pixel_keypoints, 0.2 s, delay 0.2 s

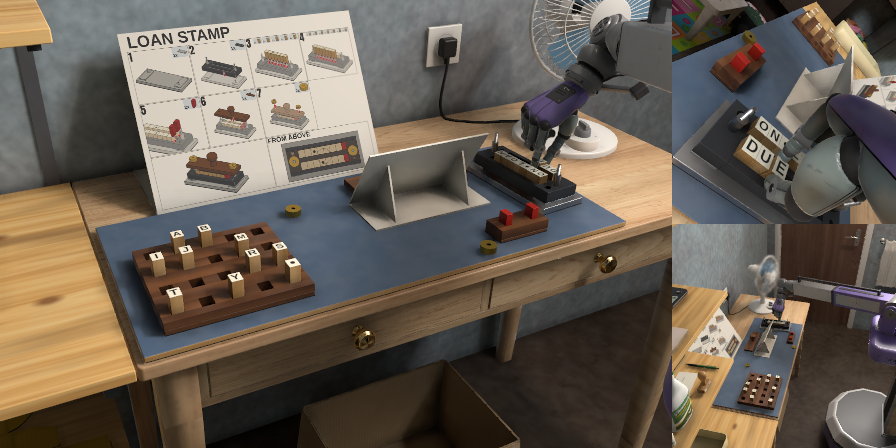R 354 -109 1202, -11 84 54, -87 18 -46, 0, tips 15 35 121, 16 63 122, 7 33 70, -8 29 64, -17 31 56. Base. Camera 566, 1 -87 -50

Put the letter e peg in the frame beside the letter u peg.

R722309501709404502697407500t501510497i501490498m500500500r500500499l501500501 B500500500
